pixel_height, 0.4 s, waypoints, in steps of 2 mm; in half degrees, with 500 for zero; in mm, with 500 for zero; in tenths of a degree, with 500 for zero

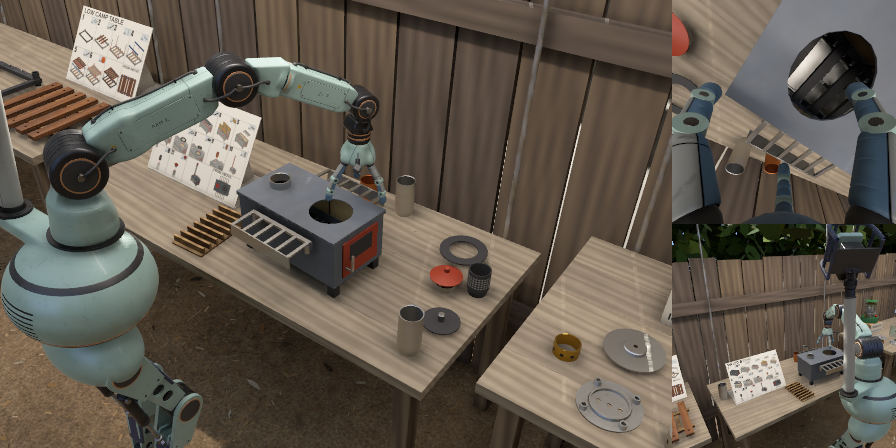R 55 1000 1562, -3 100 -1, -84 -2 54, 142, tips 0 -82 146, 71 41 147, -71 41 147. Base. Camera 1902, 0 58 81, 100 0 0

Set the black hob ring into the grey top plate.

R355188451500500500500i500500500m500500500 B556441500
